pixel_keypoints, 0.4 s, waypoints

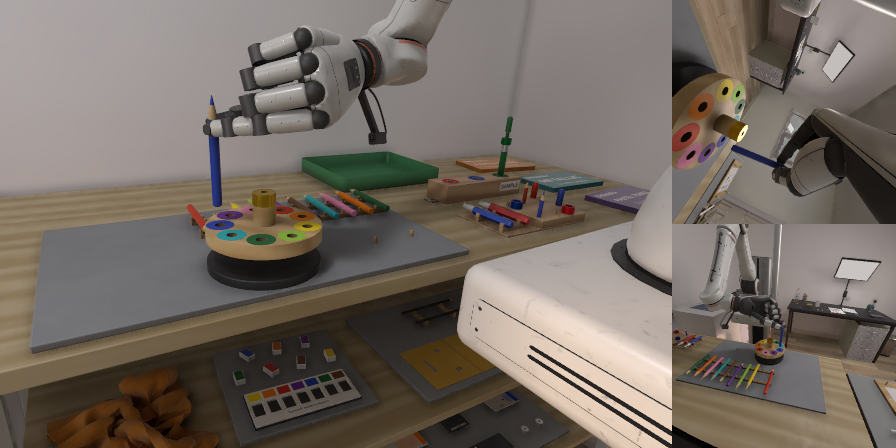R -133 -118 527, -96 26 -6, 15 35 -92, 0, tips 21 53 177, 23 80 178, 9 64 89, -14 61 80, -31 59 73. Base. Camera 273, 4 -94 -35

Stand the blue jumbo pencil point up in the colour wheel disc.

R484324507387358504385362505t501512497i502489496m500500500r500500500l501500500 B500500500
